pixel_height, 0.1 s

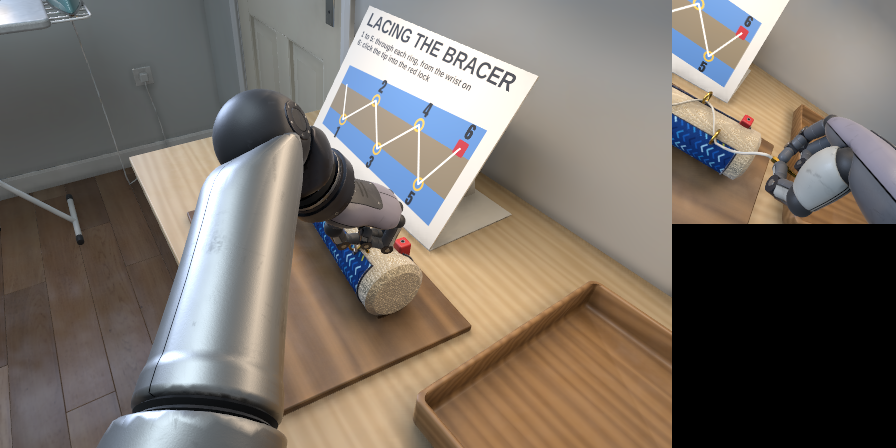R 30 333 370, -5 98 20, 96 -1 27, 0, tips 15 35 90, 15 48 92, 5 37 57, -8 35 50. Base. Camera 509, 1 63 77, 100 -1 0

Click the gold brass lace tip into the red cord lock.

R361241177522503504501t500502499i500499500m500500500r500500500
